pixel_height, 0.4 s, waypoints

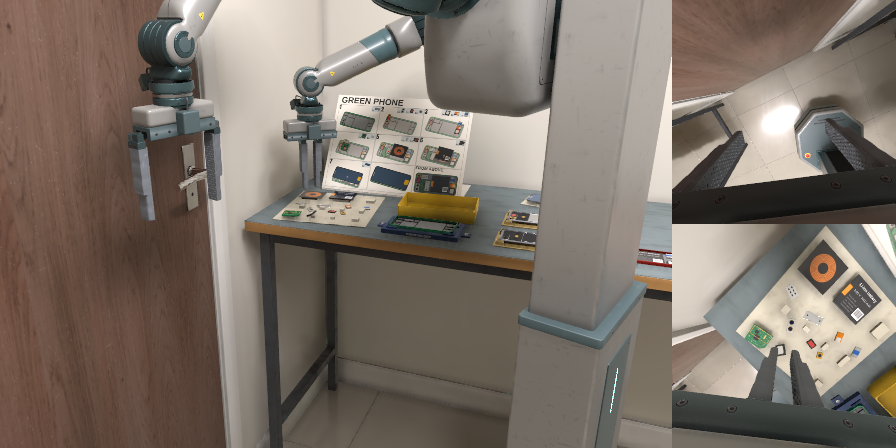R -67 441 1544, 0 100 -1, 95 0 32, 20. L -261 316 992, 0 100 0, 63 0 77, 128. Base. Camera 534, 0 34 94, 100 0 0

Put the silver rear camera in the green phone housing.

R310196044501505500500 L182201218
